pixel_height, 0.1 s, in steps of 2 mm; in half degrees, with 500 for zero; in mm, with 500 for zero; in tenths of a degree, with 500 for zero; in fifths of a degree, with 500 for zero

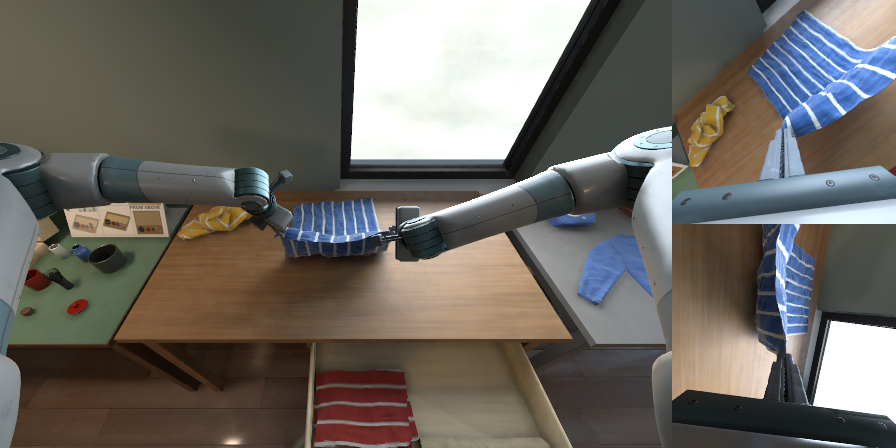R 172 548 513, 0 69 72, 0 -72 69, 2. L -171 547 518, 1 91 42, 86 21 -46, 3. Base. Head 0 45. Camera 1579, 0 71 70, 100 0 0

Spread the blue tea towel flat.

R393248496498500500498 L278247497489504502502 B500500500 E500499
